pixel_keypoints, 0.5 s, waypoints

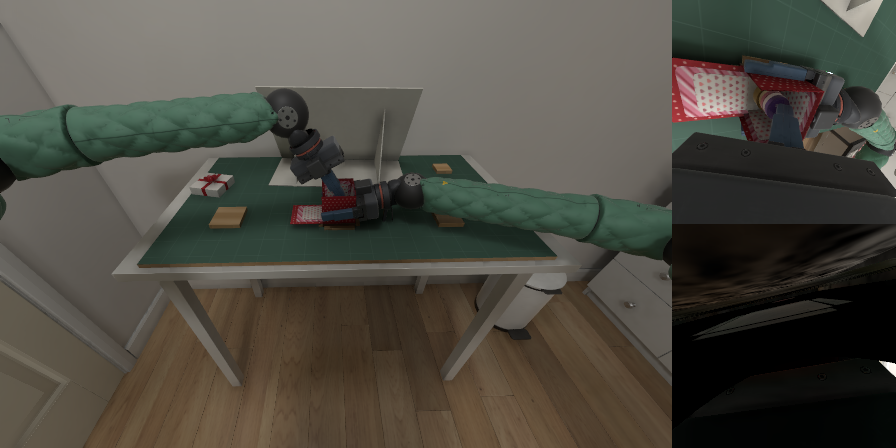R -23 -47 627, -98 15 9, 3 64 -77, 81. L 7 -75 605, 50 66 56, 87 -40 -30, 0. Base. Head -1 39. Camera 414, 0 -77 -64

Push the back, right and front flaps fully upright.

R538459500490456494490487507 L474392502507449500497456503 B500500500
